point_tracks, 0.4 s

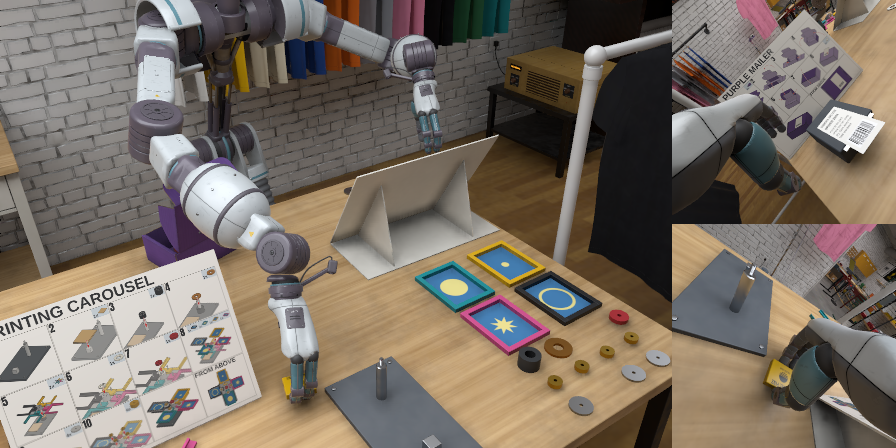R -70 305 1205, -6 87 50, 20 50 -84, 44, tips 22 24 153, 30 88 155, 6 90 154. L 262 -240 1796, 13 89 44, -12 -42 90, 85, tips 22 -6 154, 30 -111 154, 6 -111 154. Base. Camera 907, -4 -85 -52
0: (301.0, 331.5, 1.145)
1: (296.5, 368.2, 1.232)
2: (301.5, 391.5, 1.178)
3: (0.022, 0.024, 0.153)
4: (0.030, 0.088, 0.155)
5: (0.006, 0.090, 0.154)
10: (422.7, 99.7, 1.744)
11: (421.0, 134.8, 1.844)
12: (430.1, 145.7, 1.749)
13: (0.022, -0.006, 0.154)
14: (0.030, -0.111, 0.154)
15: (0.006, -0.111, 0.154)
base: (0.000, 0.000, 0.000)

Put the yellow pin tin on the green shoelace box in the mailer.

0: (298.3, 306.0, 1.116)
1: (294.4, 348.0, 1.196)
2: (298.5, 365.6, 1.155)
3: (0.022, 0.034, 0.152)
4: (0.030, 0.082, 0.153)
5: (0.006, 0.086, 0.153)
10: (422.7, 99.7, 1.744)
11: (421.0, 134.9, 1.844)
12: (430.1, 145.8, 1.749)
15: (0.006, -0.110, 0.154)
